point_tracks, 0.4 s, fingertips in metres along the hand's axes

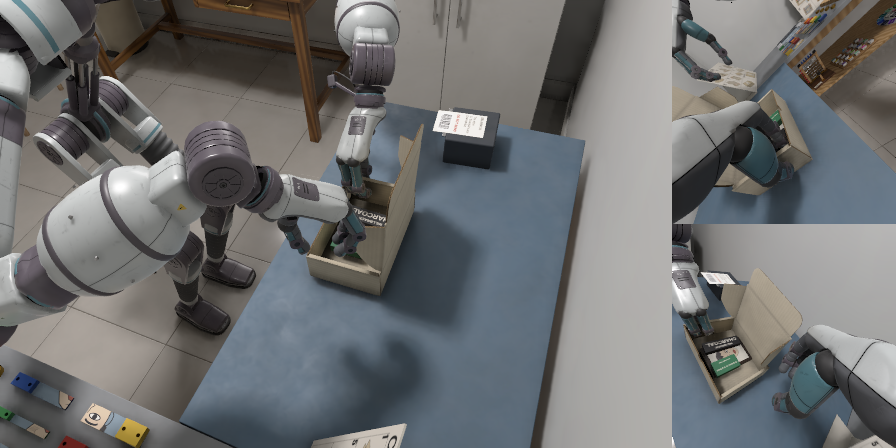R -24 30 836, 4 62 79, 99 -12 4, 37, tips 21 30 153, 30 87 154, 6 87 154. L 58 -89 1132, 22 71 67, 38 -70 61, 14, tips 22 -41 153, 30 -75 155, 6 -74 155. Base. Camera 881, -8 -63 -78
0: (314.4, 192.4, 0.742)
1: (302.5, 243.6, 0.835)
2: (337.3, 239.2, 0.837)
3 thumb: (0.021, 0.030, 0.153)
4 index: (0.030, 0.087, 0.154)
5 middle: (0.006, 0.087, 0.154)
10: (350.8, 138.1, 1.051)
11: (364.1, 177.8, 1.142)
12: (358.8, 187.7, 1.122)
13 thumb: (0.022, -0.041, 0.153)
14 index: (0.030, -0.075, 0.155)
15 middle: (0.006, -0.074, 0.155)
base: (0.000, 0.000, 0.000)

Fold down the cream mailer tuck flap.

0: (355.7, 188.6, 0.709)
1: (336.7, 237.3, 0.808)
2: (372.9, 242.2, 0.801)
3 thumb: (0.021, 0.029, 0.153)
10: (350.8, 138.1, 1.051)
11: (363.5, 178.8, 1.140)
12: (359.4, 186.6, 1.124)
13 thumb: (0.021, -0.042, 0.153)
14 index: (0.030, -0.067, 0.155)
15 middle: (0.006, -0.070, 0.155)
